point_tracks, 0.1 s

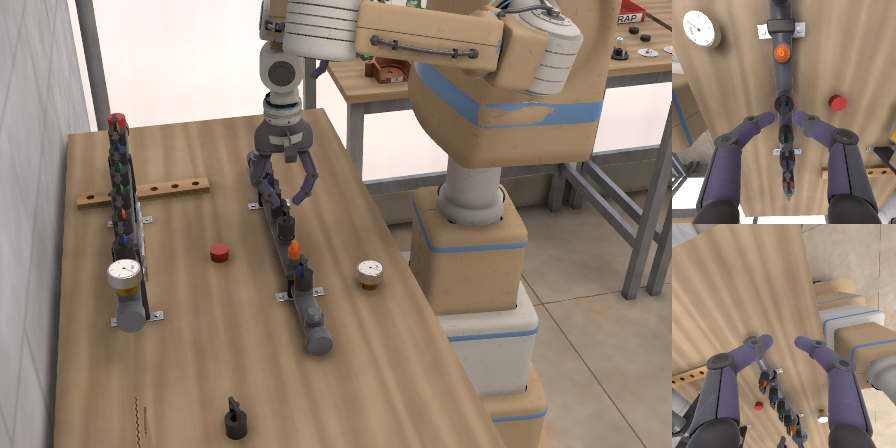R -63 -307 1630, 0 83 56, 99 8 -11, 24, tips 0 -21 146, 0 20 147. L -83 -43 1341, -1 83 56, -97 13 -20, 20, tips 0 18 146, 0 -18 147. Base. Camera 840, 1 -83 -56
0: (302.7, 12.2, 1.563)
1: (293.0, 69.7, 1.633)
2: (314.7, 71.0, 1.628)
3: (0.000, -0.021, 0.146)
4: (0.000, 0.020, 0.147)
10: (282.5, 132.4, 1.274)
11: (272.8, 198.4, 1.337)
12: (296.4, 195.4, 1.345)
13: (0.000, 0.018, 0.146)
14: (0.000, -0.018, 0.147)
base: (0.000, 0.000, 0.000)

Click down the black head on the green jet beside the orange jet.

0: (302.6, 12.2, 1.564)
1: (292.9, 69.8, 1.633)
2: (314.6, 71.0, 1.628)
10: (282.8, 132.8, 1.273)
11: (275.6, 198.5, 1.337)
12: (294.2, 196.2, 1.344)
13: (0.000, 0.013, 0.146)
14: (0.000, -0.013, 0.147)
